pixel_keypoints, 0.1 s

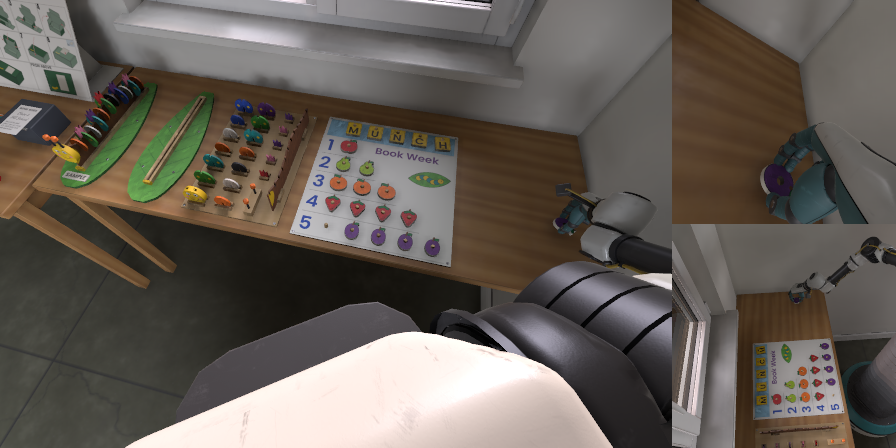R 587 -3 798, 0 50 87, 59 -70 40, 31, tips 15 23 124, 24 69 126, 6 69 125, -10 40 59, -21 40 54. Base. Camera 1497, 0 -49 -87

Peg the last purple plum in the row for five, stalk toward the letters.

R742432499709482502712468496t501515497i499490498m500493498r500501498l500500498 B500500500
